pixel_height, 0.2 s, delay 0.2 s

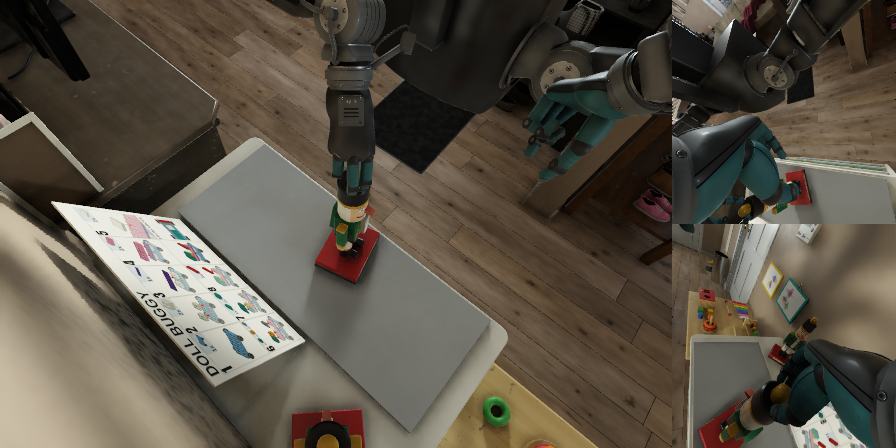R 39 504 365, -1 100 -1, 2 -1 -100, 31, tips 15 24 124, 24 69 125, 7 70 126, -10 40 66. L 285 419 328, -30 91 -28, -2 -30 -95, 25, tips 15 -20 124, 15 -75 126, 6 -44 74, -10 -40 66. Base. Camera 817, 1 88 48, 100 -2 0

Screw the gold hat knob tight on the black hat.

R354172313500413500501t500499500i500500500m500500500r500500500 L539159398500500500499t500500500i500500500m500500500r500500500
